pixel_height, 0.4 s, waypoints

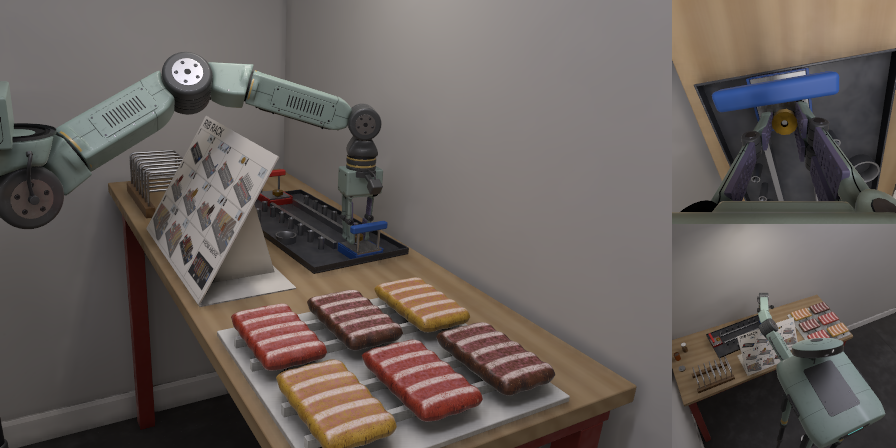R 69 466 1258, 1 100 0, -93 0 -38, 27. Base. Camera 505, 2 34 94, 100 -5 0

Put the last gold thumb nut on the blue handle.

R356232039501578500474
